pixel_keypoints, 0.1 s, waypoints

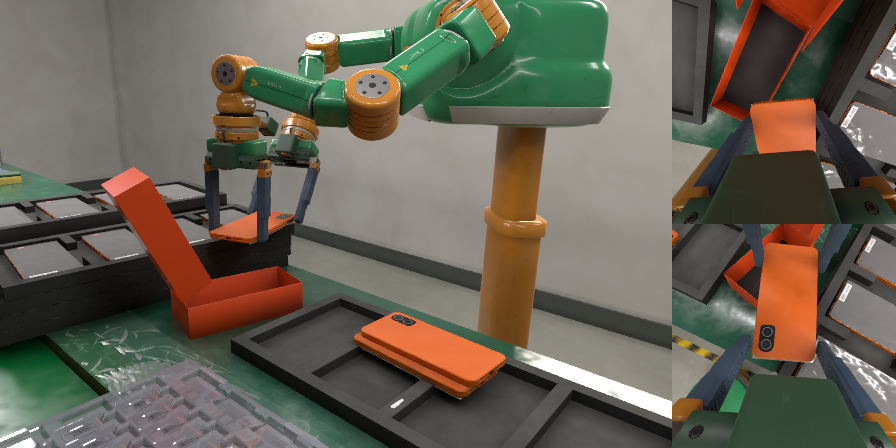R -105 -20 886, -24 93 -30, -93 -12 35, 80. L -150 8 777, -4 96 26, -93 -13 35, 75. Camera 331, 1 -96 -27

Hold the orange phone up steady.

R457391499461486503419478498 L401390500379501498426512503
